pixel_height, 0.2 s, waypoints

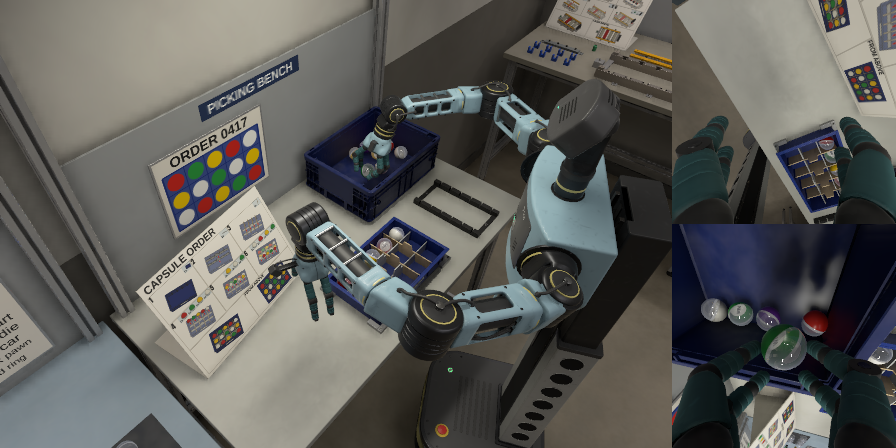R 95 1004 1198, -33 94 -13, 79 20 -58, 44, tips 19 -30 131, 19 30 131, -19 24 130, -19 -24 130. L -56 910 662, 0 100 0, -40 0 92, 112, tips 19 66 131, 19 -66 131, -19 -66 131, -19 66 131. Base. Camera 1160, 0 72 69, 100 0 0

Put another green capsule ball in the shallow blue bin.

R370170203505486494485t500501500i500498500m500504500r500496500 L311289250500500500500t500500500i500500500m500500500r500500500 B500500500
